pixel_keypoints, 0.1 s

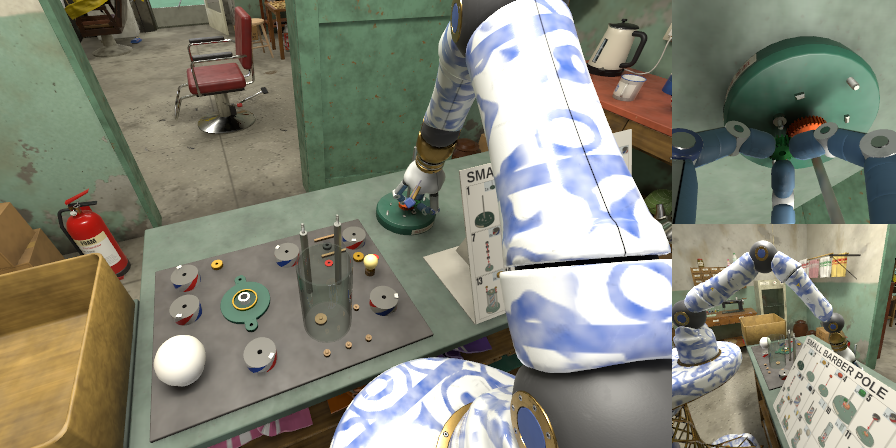R 201 -51 848, 1 52 85, -51 -73 45, 14, tips 0 -16 132, 12 7 132, -14 7 132. Base. Camera 589, -1 -75 -66

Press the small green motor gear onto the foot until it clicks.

R587425503579474506575466499t500503498i495498498m508495494 B500500500
